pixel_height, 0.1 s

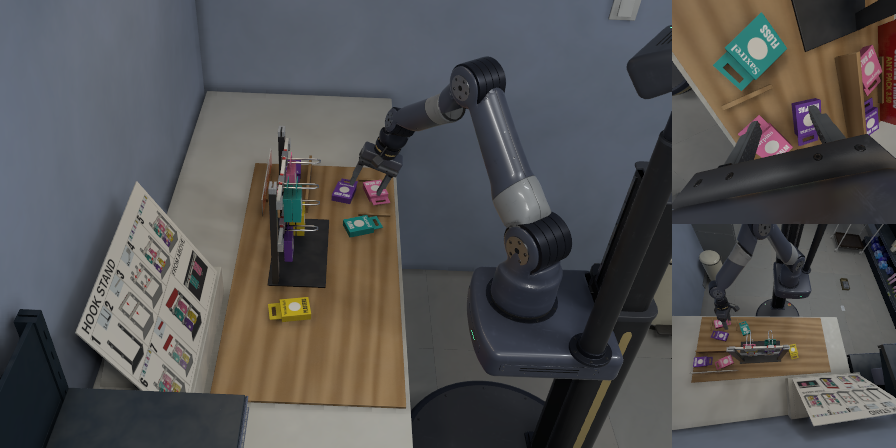R 120 1193 1565, -35 94 1, -93 -35 9, 70. Base. Camera 1277, 2 65 76, 100 -3 0

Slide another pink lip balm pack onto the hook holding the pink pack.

R371179079525482480500 B500500500
